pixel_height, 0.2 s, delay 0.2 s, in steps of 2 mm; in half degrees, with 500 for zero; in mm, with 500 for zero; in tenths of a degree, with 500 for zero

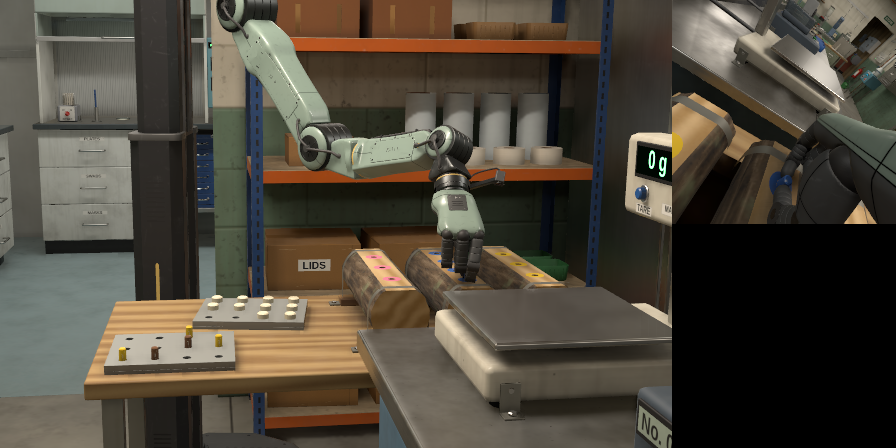R 237 391 1538, 0 100 0, 1 0 -100, 3, tips 22 39 129, 25 68 131, 8 54 78, -14 50 69. Base. Camera 1302, 0 18 98, 100 -1 0

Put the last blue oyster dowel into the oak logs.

R463271464500500500514t500492500i498512500m500499507r500499507 B500500500
